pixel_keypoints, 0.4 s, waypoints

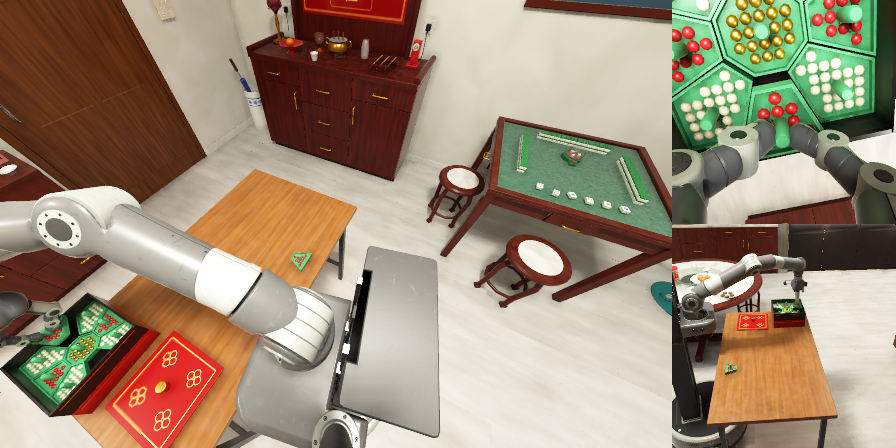R -796 289 605, -7 65 75, -62 57 -54, 7, tips 0 -18 175, 30 123 158, 0 13 177, -30 122 159. Base. Head -76 53. Camera 812, 0 -60 -80

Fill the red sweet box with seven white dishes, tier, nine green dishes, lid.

R170638535219656526210664534t500510496i500500500m500484493r500500500 B500500500
